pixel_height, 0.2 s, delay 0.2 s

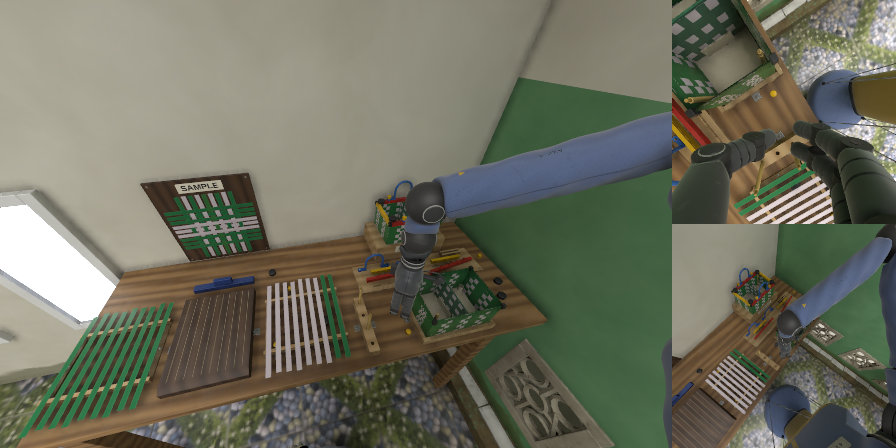R 198 628 365, 2 100 -6, -40 -5 -92, 20, tips 0 -22 177, 15 21 178, -15 20 178. Base. Camera 826, 0 65 76, 100 0 0

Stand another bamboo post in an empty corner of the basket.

R373303191506524501500t500501500i500500500m500500500 B500500500
